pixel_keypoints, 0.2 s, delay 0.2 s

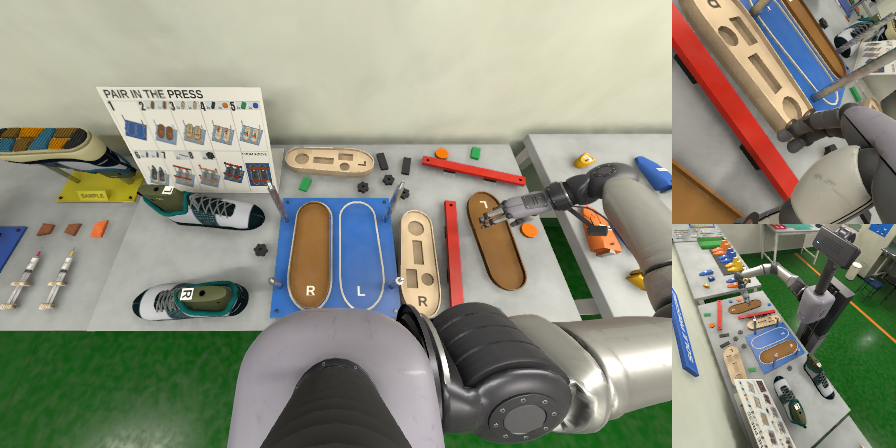R 428 -1 587, -1 41 91, -100 -1 -1, 68, tips 12 -1 104, 20 79 105, 5 80 105, -9 33 55. Base. Head 0 66. Camera 1443, 0 -41 -91

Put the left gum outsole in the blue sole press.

R719465513695498512661498510t500500500i500500500m500500500r500500500 B500500500 E500500
